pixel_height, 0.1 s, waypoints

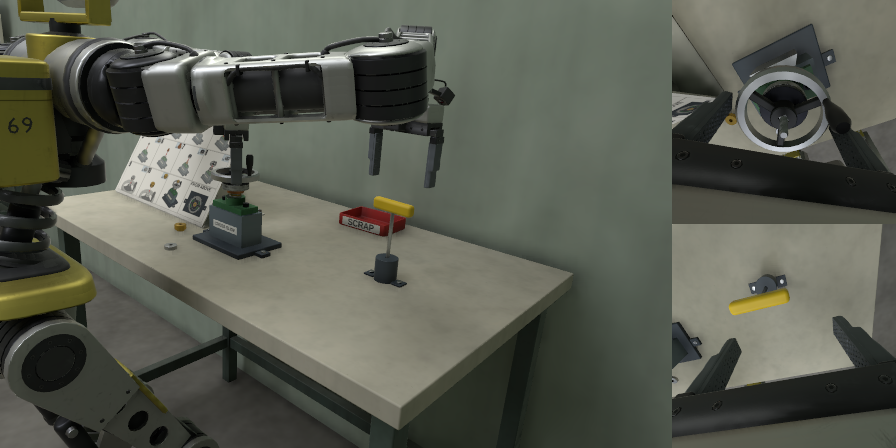R 123 174 870, 0 100 0, 75 0 -66, 104. L -194 228 1055, 0 100 0, 20 0 -98, 110. Base. Camera 388, 2 30 95, 100 -6 0

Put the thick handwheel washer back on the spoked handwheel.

R400173214 L235165172500500500500 B500500500
